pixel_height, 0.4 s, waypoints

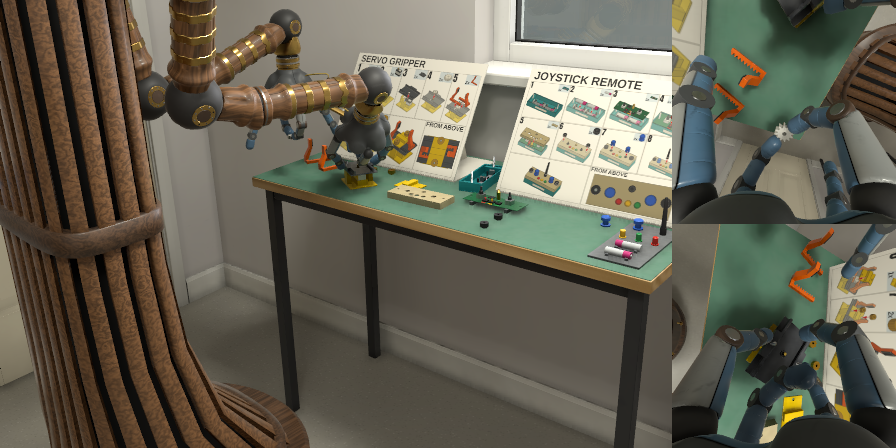R 17 569 1838, -15 78 60, 97 -1 26, 64, tips 0 -36 182, 42 0 179, -1 48 182, 26 0 114. L -142 529 1945, -1 100 -1, 40 -1 -92, 20, tips 0 20 163, 121 0 175, -1 -20 162, -116 0 177. Base. Camera 629, -2 37 93, 100 6 0

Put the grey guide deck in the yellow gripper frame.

R350162060500500500485t500504499i500500500m500493498r500500501 L292136100500500500485t500496498i500500500m500507496r500500500 B500500500
